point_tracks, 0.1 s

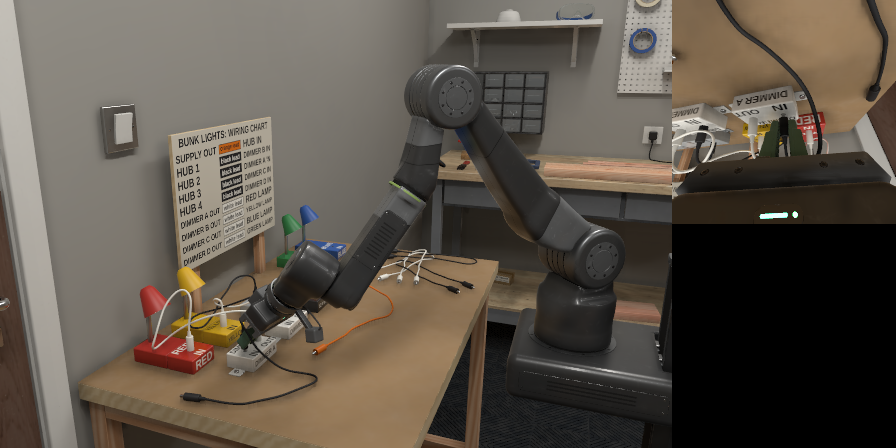R -166 217 1116, -55 63 55, -53 24 -81, 12. Base. Camera 567, -1 -96 -27
0: (278.4, 302.1, 1.051)
1: (252.5, 334.4, 1.129)
2: (241.4, 341.1, 1.103)
base: (0.000, 0.000, 0.000)

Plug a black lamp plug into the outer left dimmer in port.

0: (278.6, 305.7, 1.054)
1: (250.9, 339.1, 1.127)
2: (243.8, 343.4, 1.111)
